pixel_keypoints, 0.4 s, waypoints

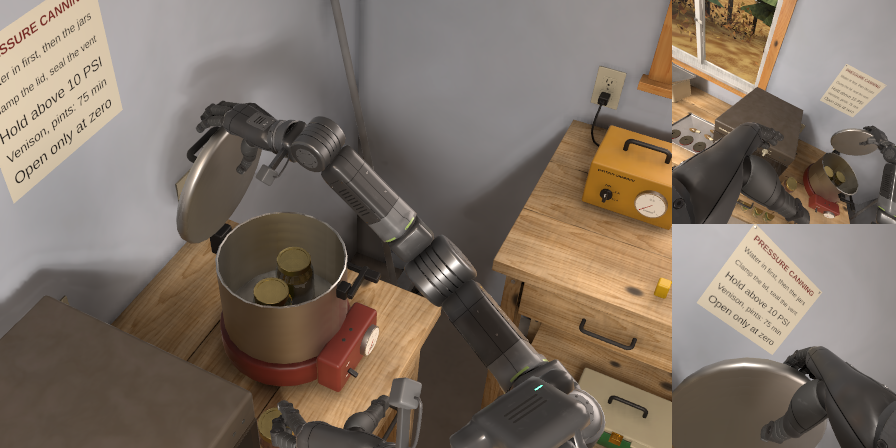R -204 -138 1578, -50 32 81, -66 -74 -12, 87, tips 15 -4 124, 21 98 125, 4 98 125, -12 98 122, -28 98 106. L -3 215 1025, 3 -23 97, 99 -11 -6, 96, tips 15 12 123, 21 -106 124, 4 -106 125, -13 -107 122, -28 -104 102. Camera 1518, -1 -71 -71

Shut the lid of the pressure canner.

R421349500413425500371354499t500492499i500508499m500508500r500507500l500506497 L491847500
